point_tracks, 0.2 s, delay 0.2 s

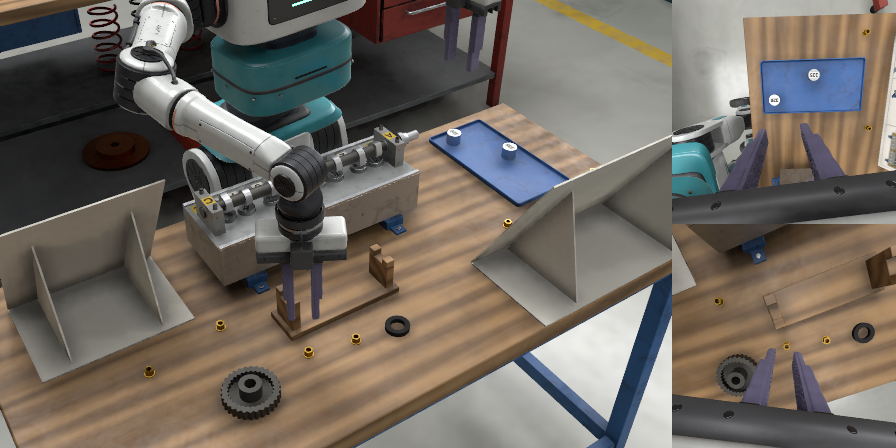R -51 132 1272, 0 77 63, 100 -4 5, 26. L 251 -331 1649, 0 78 62, 64 48 -60, 50. Base. Camera 995, 0 -78 -62
0: (300.4, 249.9, 1.196)
1: (287.4, 309.0, 1.271)
2: (317.0, 307.7, 1.273)
10: (466.1, 1.0, 1.574)
11: (473.1, 64.1, 1.628)
12: (447.7, 51.7, 1.670)
base: (0.000, 0.000, 0.000)

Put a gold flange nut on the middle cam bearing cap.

0: (305.2, 283.3, 1.226)
1: (292.5, 340.3, 1.299)
2: (321.4, 338.7, 1.301)
10: (466.1, 0.9, 1.574)
11: (472.9, 64.1, 1.628)
12: (447.5, 51.6, 1.670)
